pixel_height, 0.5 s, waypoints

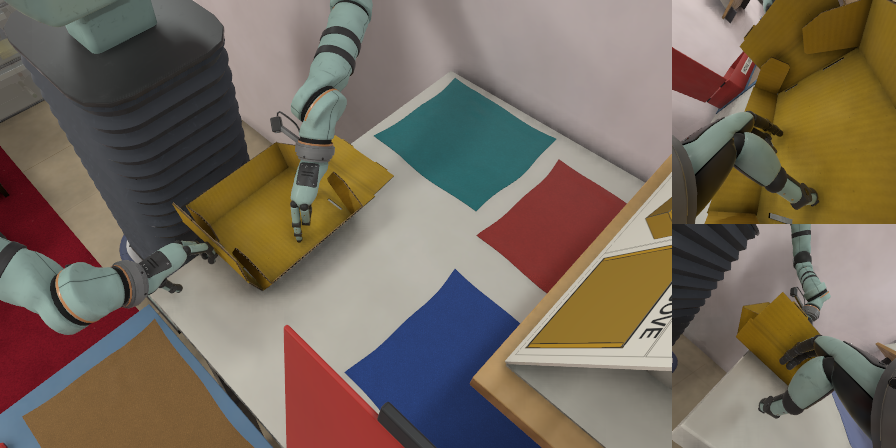R -239 735 433, 24 94 25, 68 -34 65, 53, tips 12 7 105, 18 72 105, 3 74 105. L -65 768 567, 0 100 -1, 17 1 98, 57, tips 14 9 102, 13 -85 105, 5 -37 63. Base. Camera 780, -1 81 58, 100 1 0

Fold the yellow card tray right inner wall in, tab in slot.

R163300027488499512512t500493500i500506500m500505500 L304217004501500500485t502498500i501511502m500500500
